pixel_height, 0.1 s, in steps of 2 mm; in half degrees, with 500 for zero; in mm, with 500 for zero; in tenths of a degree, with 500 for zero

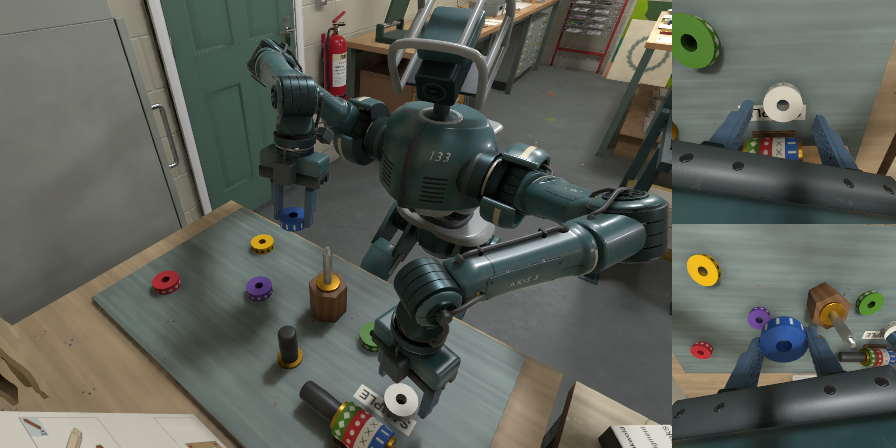R -76 408 546, -7 99 -15, 93 1 -37, 50. L 103 531 288, -1 100 0, 62 0 -79, 70. Base. Camera 1456, 0 62 79, 100 0 0

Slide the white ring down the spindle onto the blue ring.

R310220532500501500496 L404386462 B500500500
